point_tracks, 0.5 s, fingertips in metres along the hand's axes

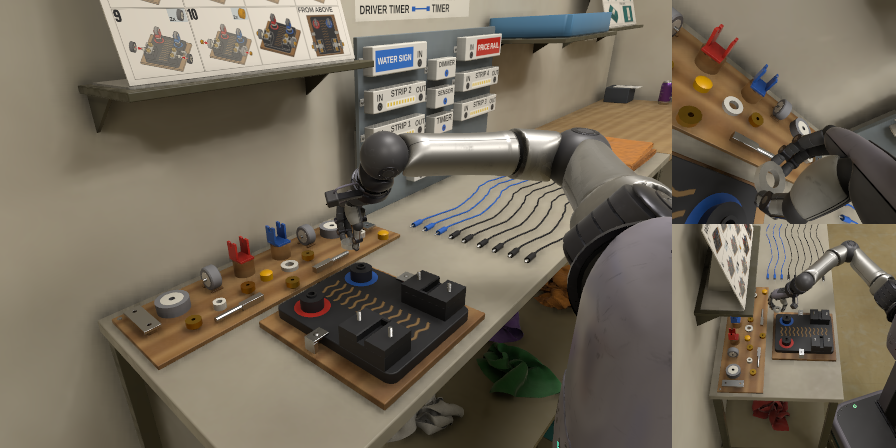R 27 27 802, 3 91 41, -38 -37 85, 27, tips 13 18 104, 20 58 105, 5 57 105, -8 36 47. Base. Camera 426, -5 -91 -40
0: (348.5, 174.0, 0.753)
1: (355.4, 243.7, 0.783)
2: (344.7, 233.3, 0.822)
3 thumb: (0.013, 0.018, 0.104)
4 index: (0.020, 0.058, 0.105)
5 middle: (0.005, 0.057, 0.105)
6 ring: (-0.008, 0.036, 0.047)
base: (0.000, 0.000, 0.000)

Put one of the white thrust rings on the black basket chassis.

0: (358.5, 185.6, 0.718)
1: (364.3, 255.9, 0.754)
2: (355.5, 248.3, 0.781)
3 thumb: (0.013, 0.026, 0.103)
4 index: (0.020, 0.053, 0.105)
5 middle: (0.006, 0.054, 0.104)
6 ring: (-0.008, 0.035, 0.047)
